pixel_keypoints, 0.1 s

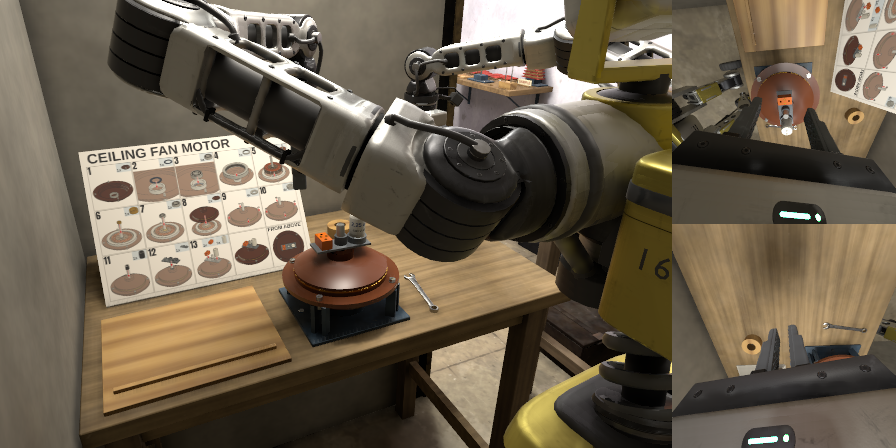R 176 -132 1085, 1 90 43, 56 35 -75, 14. L -60 -81 805, 1 90 43, -11 -43 90, 60. Base. Camera 542, -1 -91 -42

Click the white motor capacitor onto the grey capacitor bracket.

R583327500 L454310496457411496458435495 B500500500
